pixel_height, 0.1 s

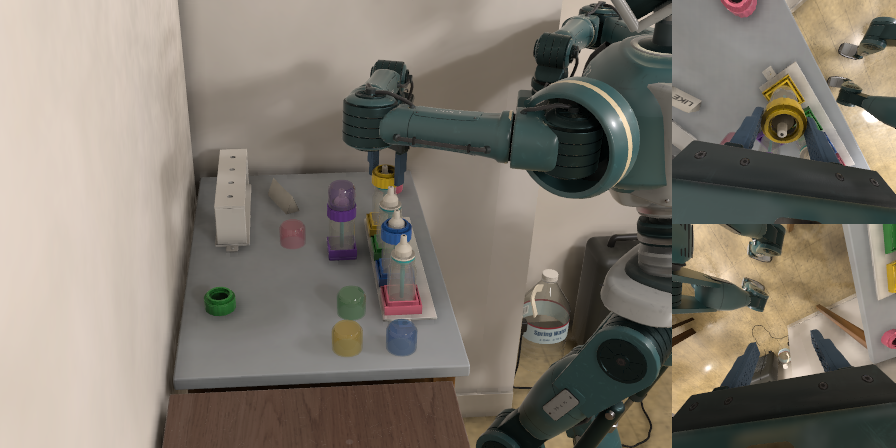R 399 770 1577, -1 100 0, -99 -1 17, 72. L 99 828 1600, 0 100 1, 73 1 -69, 56. Base. Camera 962, 0 51 86, 100 0 0

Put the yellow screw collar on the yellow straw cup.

R540151192 L385177124500500500496 B500500500
